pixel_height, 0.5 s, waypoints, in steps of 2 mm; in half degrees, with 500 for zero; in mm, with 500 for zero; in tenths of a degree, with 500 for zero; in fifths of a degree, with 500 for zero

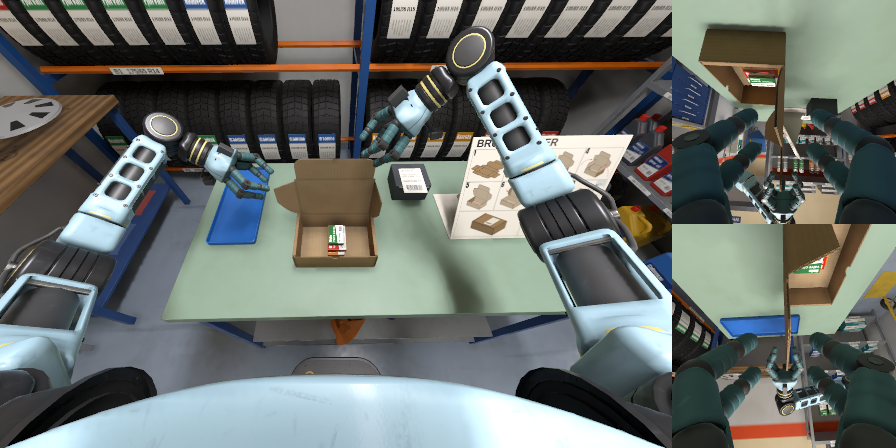R 79 315 426, -64 77 -3, 1 -4 -100, 46, tips 19 -31 131, 19 31 131, -19 31 131, -19 -31 131. L -188 415 420, 79 61 -2, -1 4 100, 47, tips 18 31 131, 19 -31 131, -19 -31 131, -19 31 131. Base. Head 0 55. Camera 1490, 0 82 57, 100 0 0

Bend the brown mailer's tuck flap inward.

R364153580500500500490t500505500i500495500m500495500r500505500 L270185532500500500491t500496500i500505500m500505500r500496500 B500500500
